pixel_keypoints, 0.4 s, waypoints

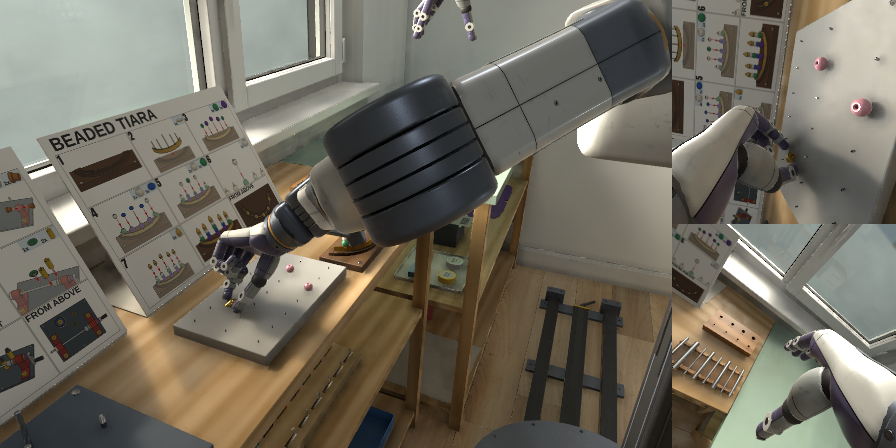R 227 -399 1087, 1 90 44, -89 -19 41, 96, tips 15 -12 123, 21 106 124, 4 106 125, -13 107 122, -28 104 102. L -154 111 784, -45 89 10, 55 36 -75, 11, tips 15 -29 125, 15 -66 125, 6 -44 73, -10 -41 65, -22 -39 59. Base. Camera 475, -1 -90 -44

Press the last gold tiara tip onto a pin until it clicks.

R611131500 L430502496401614501395602497t500499500i500503500m500500502r500500501l500500501 B500500500
